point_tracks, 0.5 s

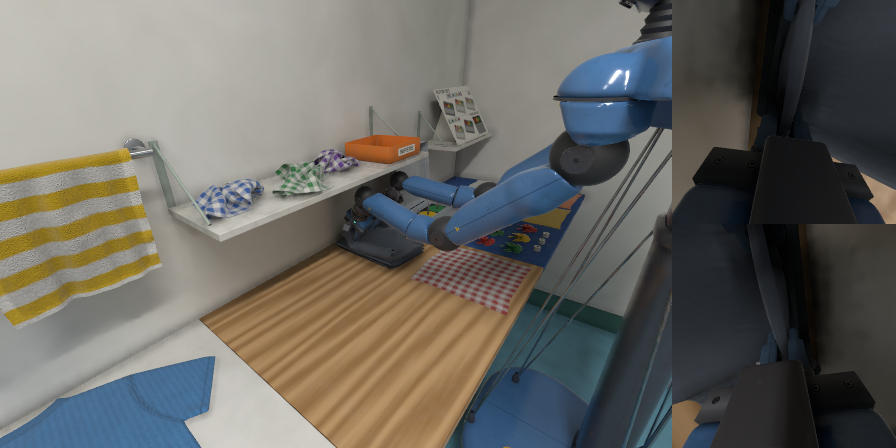R 153 1 1338, -42 75 51, -68 -63 37, 16. L 70 44 1256, -14 62 78, 68 63 -38, 22. Base. Camera 1408, -6 -91 -41
0: (385.2, 200.9, 1.277)
1: (374.2, 225.9, 1.331)
2: (368.0, 220.6, 1.345)
10: (358.5, 215.0, 1.163)
11: (356.3, 237.5, 1.248)
12: (348.9, 230.8, 1.264)
base: (0.000, 0.000, 0.000)

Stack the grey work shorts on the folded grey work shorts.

0: (381.6, 197.8, 1.284)
1: (375.2, 226.4, 1.328)
2: (361.3, 214.8, 1.360)
10: (354.7, 211.6, 1.170)
11: (356.8, 237.6, 1.246)
12: (342.4, 224.9, 1.278)
